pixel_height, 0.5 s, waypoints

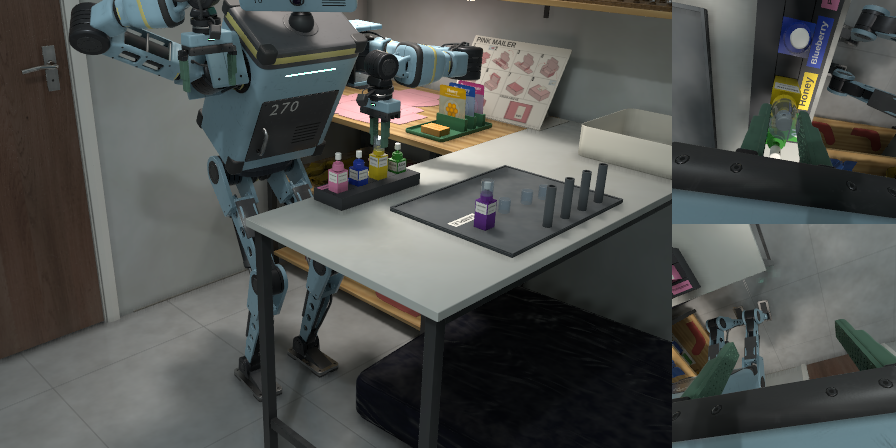R -301 398 1773, 0 100 0, -80 0 -59, 110. L 119 598 1955, 0 100 0, -63 0 77, 29. Base. Camera 736, 0 40 92, 100 0 0

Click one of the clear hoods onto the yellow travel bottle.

R209082338500500500500 L378138144500530500492 B500500500
